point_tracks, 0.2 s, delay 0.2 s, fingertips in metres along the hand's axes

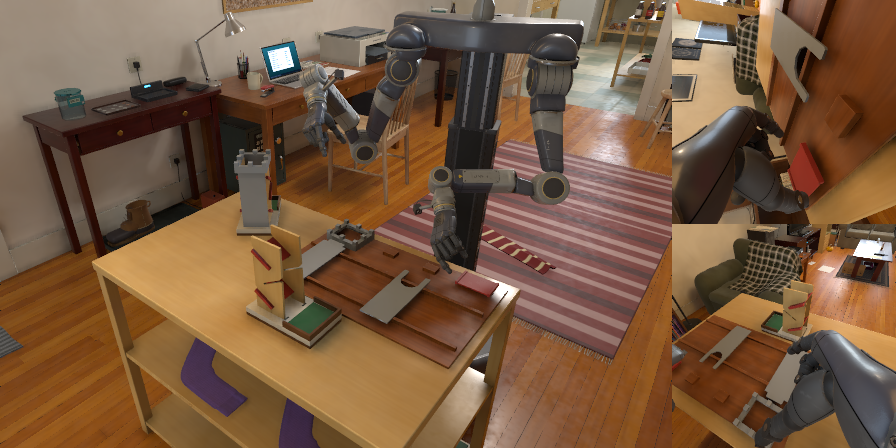R -7 -227 1467, 51 85 17, -48 44 -76, 72, tips 15 -12 123, 16 106 123, 6 44 74, -10 40 66, -22 39 60. L 329 102 1368, 53 85 1, 61 -40 68, 52, tips 15 -1 125, 15 -93 125, 7 -43 74, -10 -40 66, -22 -39 60. Base. Camera 839, 0 -87 -50
0: (311.7, 109.5, 1.447)
1: (340.1, 140.7, 1.502)
2: (325.1, 150.7, 1.432)
3 thumb: (0.015, -0.012, 0.123)
4 index: (0.016, 0.106, 0.123)
5 middle: (0.006, 0.044, 0.074)
6 ring: (-0.010, 0.040, 0.066)
7 little: (-0.022, 0.039, 0.060)
10: (432.0, 223.2, 1.366)
11: (461.0, 254.6, 1.392)
12: (449.2, 266.4, 1.343)
13 thumb: (0.015, -0.001, 0.125)
14 index: (0.015, -0.093, 0.125)
15 middle: (0.007, -0.043, 0.074)
16 ring: (-0.010, -0.040, 0.066)
17 little: (-0.022, -0.039, 0.060)
base: (0.000, 0.000, 0.000)

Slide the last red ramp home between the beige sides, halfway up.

0: (311.7, 109.5, 1.447)
1: (340.1, 140.7, 1.502)
2: (325.0, 150.8, 1.432)
3 thumb: (0.015, -0.012, 0.122)
10: (434.3, 233.4, 1.374)
11: (462.8, 264.5, 1.401)
12: (451.4, 276.5, 1.352)
13 thumb: (0.015, -0.001, 0.124)
14 index: (0.016, -0.093, 0.125)
15 middle: (0.007, -0.043, 0.075)
16 ring: (-0.010, -0.040, 0.067)
17 little: (-0.021, -0.039, 0.060)
